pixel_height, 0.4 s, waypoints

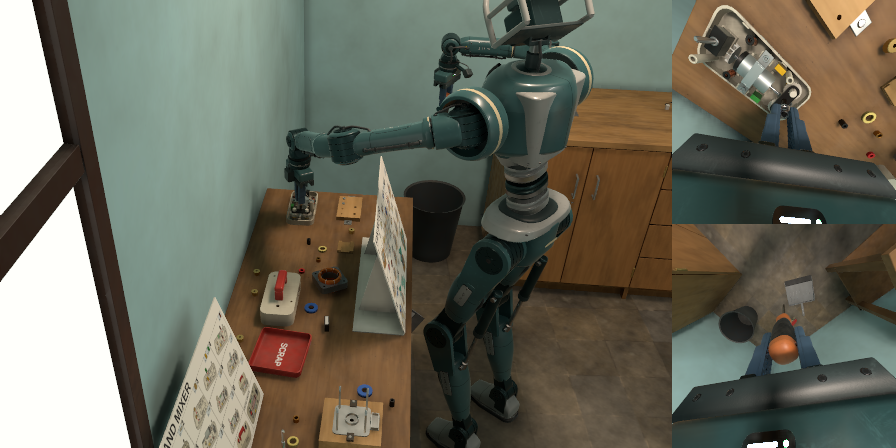R 398 1046 2288, 1 100 0, -58 1 -82, 30. L -90 1196 1884, 0 100 1, 44 1 -90, 12. Base. Camera 1275, 1 56 83, 100 -2 0

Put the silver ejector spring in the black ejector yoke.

R444101229500500500470 L299200069500500500488 B500500500
